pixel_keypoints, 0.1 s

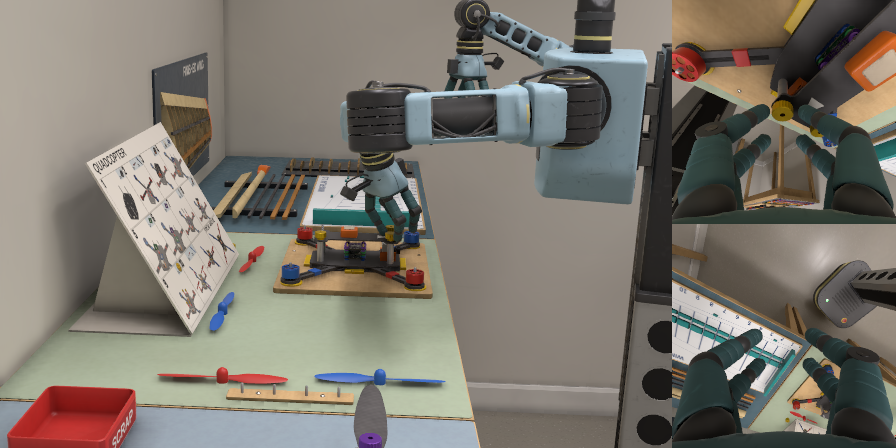R 294 -249 1962, -2 97 26, 45 24 -86, 42, tips 19 -29 131, 19 29 131, -19 29 131, -19 -29 131. L 115 7 1624, 27 86 43, -55 -22 81, 28, tips 18 22 131, 19 -22 131, -19 -22 131, -19 22 131. Base. Camera 509, 2 -97 -26

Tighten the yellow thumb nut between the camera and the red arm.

R631255500t500499501i500500500m500500500r500500500 L552422493542501497569505510i500500500m500500500r500499500 B500500500
